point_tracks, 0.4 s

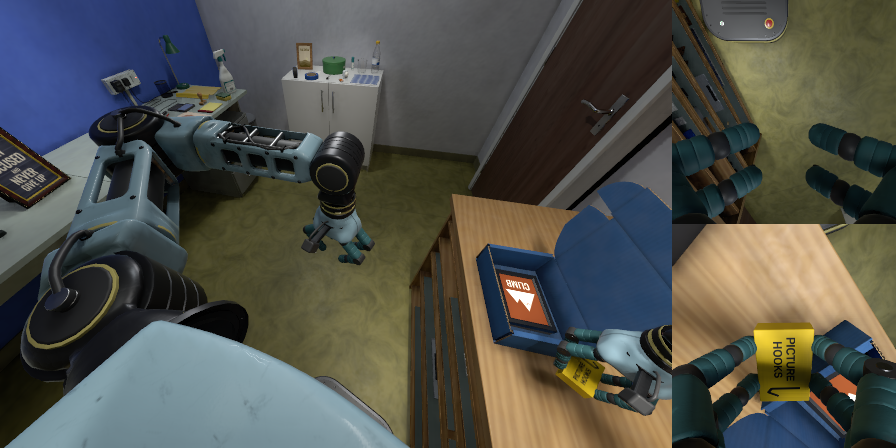R 441 261 398, 1 66 75, -61 -59 52, 39, tips 19 -27 130, 19 28 131, -19 28 131, -19 -27 131. L 3 58 483, 0 65 76, -83 -43 36, 32, tips 19 24 109, 19 -24 109, -19 -24 109, -19 24 109. Base. Camera 1416, 0 -65 -76
0: (655.7, 355.9, 0.307)
1: (603.9, 386.2, 0.382)
2: (564.2, 355.0, 0.413)
3: (0.019, -0.027, 0.130)
4: (0.019, 0.028, 0.131)
5: (-0.019, 0.028, 0.131)
6: (-0.019, -0.027, 0.131)
10: (336.7, 211.8, 0.392)
11: (326.4, 244.3, 0.493)
12: (346.4, 255.7, 0.474)
13: (0.019, 0.024, 0.109)
14: (0.019, -0.024, 0.109)
15: (-0.019, -0.024, 0.109)
16: (-0.019, 0.024, 0.109)
base: (0.000, 0.000, 0.000)

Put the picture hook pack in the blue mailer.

0: (604.7, 291.4, 0.373)
1: (565.0, 321.1, 0.457)
2: (539.8, 311.0, 0.470)
3: (0.019, -0.012, 0.126)
4: (0.019, 0.003, 0.122)
5: (-0.019, 0.003, 0.122)
6: (-0.019, -0.002, 0.122)
10: (336.5, 211.7, 0.392)
11: (326.3, 244.3, 0.493)
12: (346.3, 255.7, 0.474)
14: (0.019, -0.025, 0.109)
16: (-0.019, 0.024, 0.110)
